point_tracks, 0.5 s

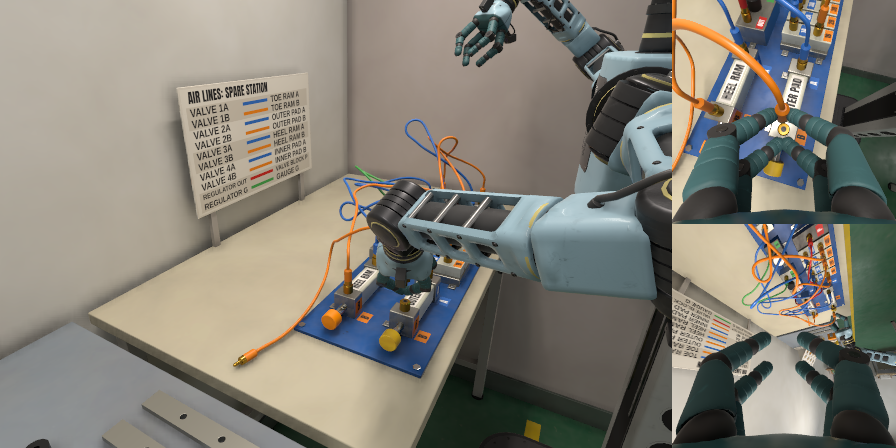R 317 -398 976, -55 84 2, 49 34 -80, 26, tips 19 -21 131, 19 21 131, -19 21 131, -19 -21 131. L 120 95 706, 17 48 86, 96 9 -25, 7, tips 18 10 130, 19 -14 131, -19 -6 130, -19 4 130. Base. Camera 495, -2 -92 -40
0: (496.9, 11.9, 0.974)
1: (461.6, 54.7, 0.995)
2: (476.3, 55.0, 0.958)
3: (0.019, -0.021, 0.131)
4: (0.019, 0.021, 0.131)
5: (-0.019, 0.021, 0.131)
6: (-0.019, -0.021, 0.131)
10: (403.1, 248.7, 0.602)
11: (413.5, 279.6, 0.702)
12: (397.3, 277.6, 0.709)
13: (0.018, 0.010, 0.130)
14: (0.019, -0.014, 0.131)
15: (-0.019, -0.006, 0.130)
16: (-0.019, 0.004, 0.130)
base: (0.000, 0.000, 0.000)

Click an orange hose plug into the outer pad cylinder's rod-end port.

0: (496.8, 11.9, 0.974)
1: (461.5, 54.8, 0.995)
2: (476.3, 55.1, 0.958)
5: (-0.019, 0.020, 0.131)
6: (-0.019, -0.021, 0.130)
10: (402.7, 261.3, 0.597)
11: (411.1, 286.5, 0.701)
12: (399.3, 284.9, 0.706)
13: (0.018, -0.003, 0.125)
14: (0.021, 0.010, 0.118)
15: (-0.019, 0.015, 0.118)
16: (-0.019, -0.018, 0.117)
